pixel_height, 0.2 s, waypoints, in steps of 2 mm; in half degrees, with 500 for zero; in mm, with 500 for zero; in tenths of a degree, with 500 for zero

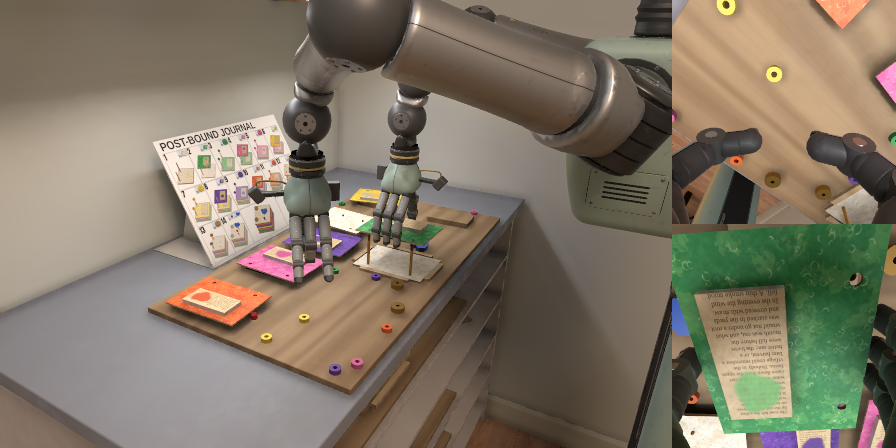R 141 414 1025, 0 100 0, -52 0 -86, 111, tips 0 -66 145, 23 64 147, 0 63 147, -23 63 147. L -45 380 806, -1 100 -1, -15 1 99, 28, tips 0 24 129, 23 -102 129, 0 -22 131, -23 -103 129. Base. Camera 1373, 0 37 93, 100 -1 0

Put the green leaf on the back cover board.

R399229476500500500486t500505501i500499500m500498500r500497501 L306255497500500500499t500499500i500500500m500499500r500500500 B500500500
